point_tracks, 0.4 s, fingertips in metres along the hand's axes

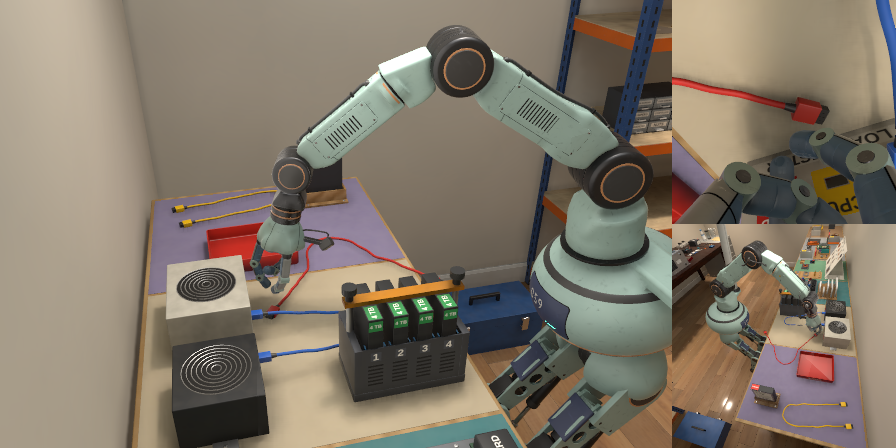R -127 120 1206, -19 88 43, -58 26 -78, 19, tips 0 27 99, 11 7 146, -12 5 147. Base. Camera 757, -2 -87 -49
0: (281.6, 230.6, 1.154)
1: (278.9, 279.0, 1.222)
2: (266.2, 285.5, 1.191)
3 thumb: (0.000, 0.027, 0.099)
4 index: (0.011, 0.007, 0.146)
5 middle: (-0.012, 0.005, 0.147)
base: (0.000, 0.000, 0.000)

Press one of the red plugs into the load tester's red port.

0: (282.0, 231.2, 1.184)
1: (278.0, 285.8, 1.226)
2: (267.7, 289.8, 1.191)
3 thumb: (0.000, 0.027, 0.098)
